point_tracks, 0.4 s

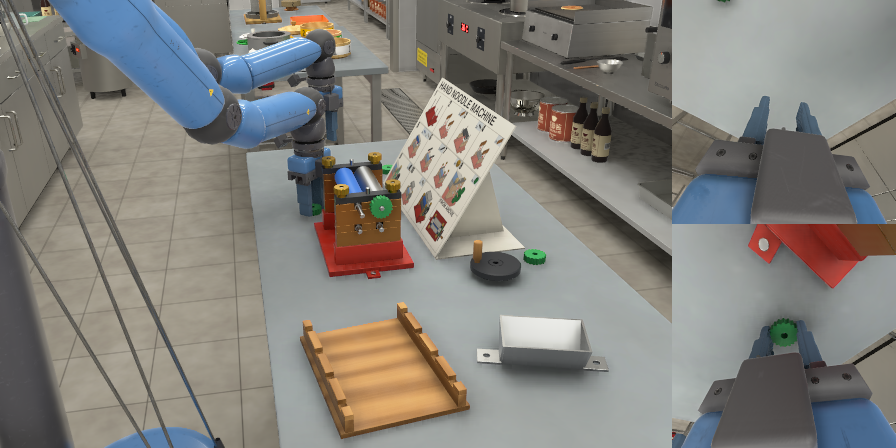R -52 -38 1468, 4 91 42, -56 37 -75, 36. L -31 -213 1668, 3 91 42, -76 30 -58, 40. Base. Camera 600, -4 -91 -42
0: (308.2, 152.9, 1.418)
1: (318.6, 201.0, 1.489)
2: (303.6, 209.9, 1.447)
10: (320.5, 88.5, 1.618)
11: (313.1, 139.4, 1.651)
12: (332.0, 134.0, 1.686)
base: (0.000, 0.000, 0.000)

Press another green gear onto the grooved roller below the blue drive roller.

0: (312.1, 132.4, 1.382)
1: (314.5, 182.6, 1.451)
2: (309.0, 186.2, 1.437)
